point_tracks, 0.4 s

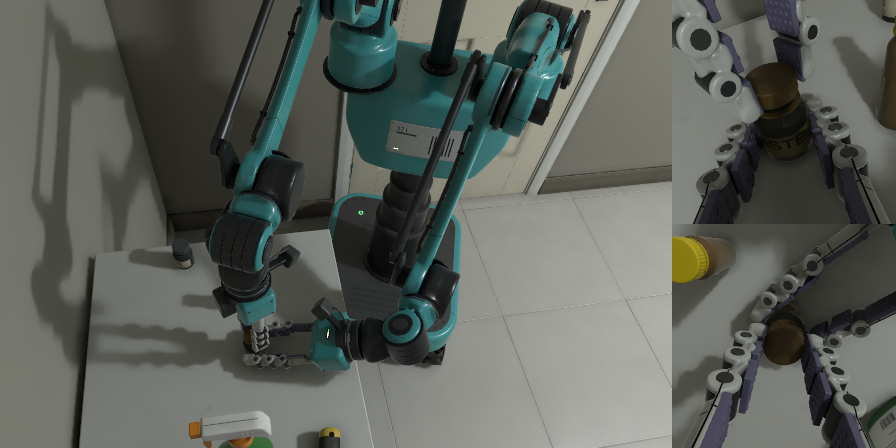R -134 174 931, -6 59 81, 52 71 -48, 30. L -132 205 973, -94 11 32, 10 -80 60, 35. Camera 934, 6 -59 -80
0: (247.4, 294.1, 0.835)
1: (245.2, 318.3, 0.943)
2: (259.3, 342.9, 0.919)
10: (323.2, 340.9, 0.935)
11: (259.7, 329.6, 0.990)
12: (253.6, 359.8, 0.957)

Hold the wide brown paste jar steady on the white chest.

0: (247.5, 293.9, 0.836)
1: (250.2, 325.7, 0.937)
2: (254.9, 335.9, 0.927)
10: (323.1, 341.2, 0.936)
11: (257.7, 339.0, 0.979)
12: (255.5, 349.9, 0.967)
